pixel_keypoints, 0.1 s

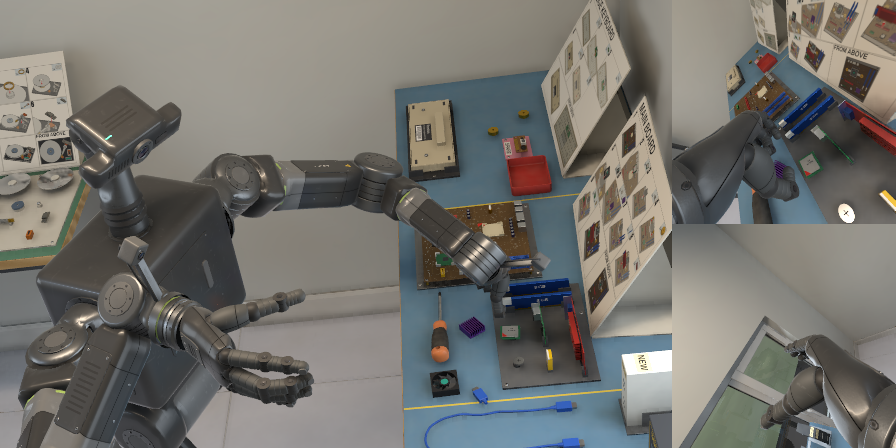R -43 121 1182, 98 -16 -5, 6 63 -78, 96, tips 15 -12 123, 21 106 124, 4 106 125, -13 107 122, -28 104 102. L 315 147 2019, 19 79 59, -18 62 -77, 29, tips 16 -16 107, 16 -78 108, 6 -43 75, -10 -40 66, -22 -39 60. Base. Camera 1435, -16 -79 -59

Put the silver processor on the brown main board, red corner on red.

R355687500 L662551505666638503666609506t500500500i500500500m500500500r500500500l501500501 B500500500
